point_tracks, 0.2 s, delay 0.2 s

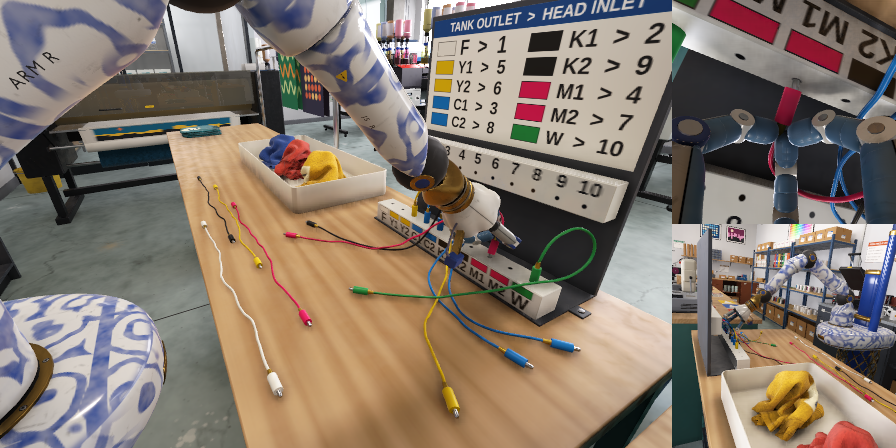R 289 19 587, 70 40 59, -39 -48 79, 3, tips 0 -13 133, 10 6 132, -1 3 133. Base. Camera 1190, -3 -90 -44
0: (464.4, 204.6, 0.517)
1: (500.9, 236.8, 0.578)
2: (491.0, 230.4, 0.596)
3: (0.000, -0.013, 0.133)
4: (0.010, 0.006, 0.132)
5: (-0.001, 0.003, 0.133)
base: (0.000, 0.000, 0.000)

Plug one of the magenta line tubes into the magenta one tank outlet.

0: (464.4, 200.0, 0.512)
1: (495.4, 239.0, 0.576)
2: (486.9, 233.3, 0.592)
3: (0.000, -0.005, 0.128)
4: (0.003, 0.002, 0.127)
5: (0.008, -0.004, 0.125)
